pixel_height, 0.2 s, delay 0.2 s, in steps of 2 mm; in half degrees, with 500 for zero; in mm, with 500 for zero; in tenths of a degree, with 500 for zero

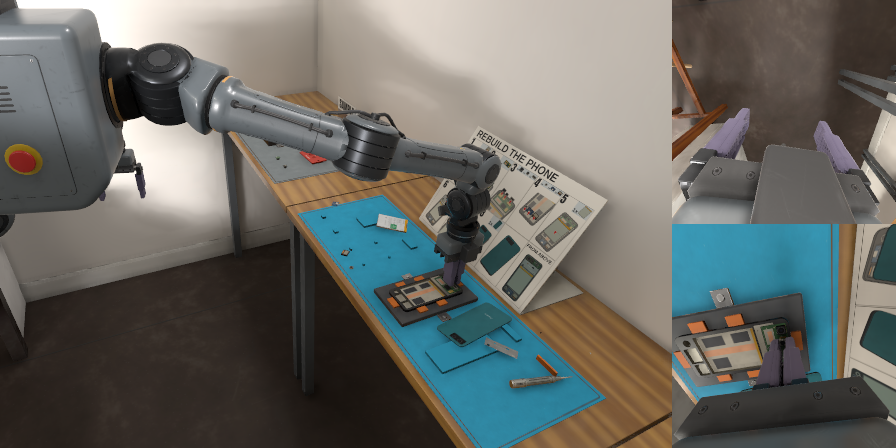R 289 715 876, 0 100 0, 90 0 44, 8. L -566 682 1166, 0 100 0, 98 0 18, 94. Base. Camera 1572, 2 55 84, 100 -3 0

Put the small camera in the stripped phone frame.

R451278427500501500499 L122192445 B500500500
